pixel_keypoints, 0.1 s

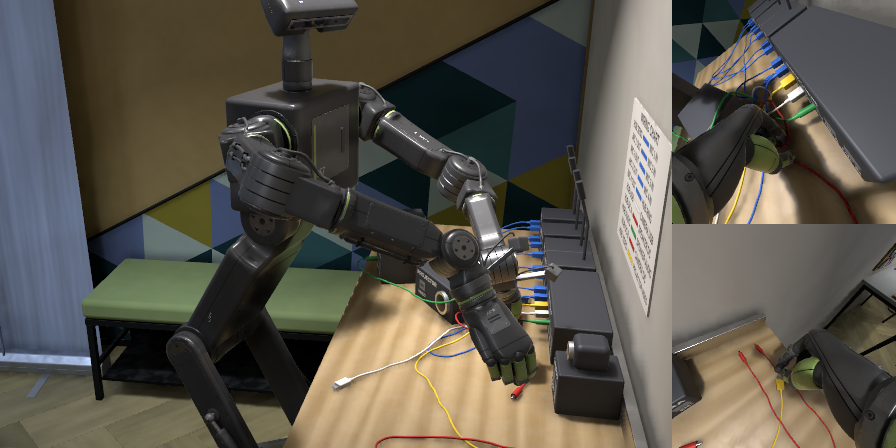R 288 239 1206, 30 81 50, 34 40 -85, 0, tips 10 46 123, 21 48 123, 7 44 68, -10 41 61, -22 40 55. L 367 231 1612, 12 95 28, -22 30 -93, 3, tips 15 -34 124, 16 -60 126, 6 -44 74, -10 -40 66, -21 -39 60. Base. Camera 794, 0 -94 -35

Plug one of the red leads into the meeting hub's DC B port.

R668641500t502501501i500500500m499500501r500500500l500500500 L673587495675671494676666491t500496500i501507500m500500500r500500500l500500500 B500500500
